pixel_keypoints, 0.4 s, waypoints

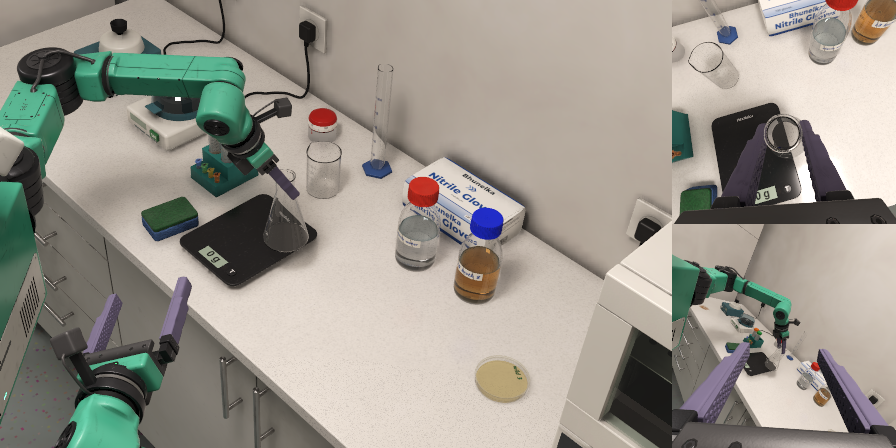R -217 85 1090, 7 -60 79, 93 -24 -27, 80. L -88 -68 1651, 40 47 78, 53 58 -62, 36. Camera 2145, 4 -75 -66

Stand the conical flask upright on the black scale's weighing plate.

R285721500275622500351594500 L391359528429422531413401527
